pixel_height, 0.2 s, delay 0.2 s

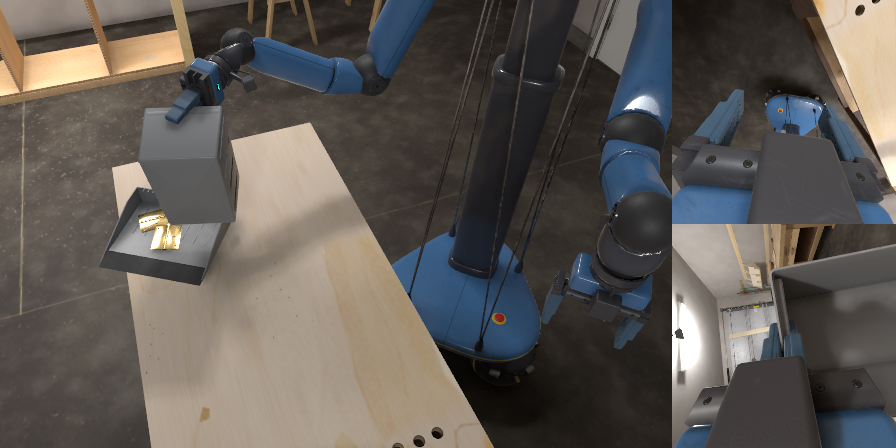R -307 618 843, -46 19 -87, -1 98 21, 7. L 366 693 435, 0 100 0, -91 0 41, 94. Camera 950, 0 73 68, 100 0 0

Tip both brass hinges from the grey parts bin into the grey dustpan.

R214134336521476505493 L583323257500500500500
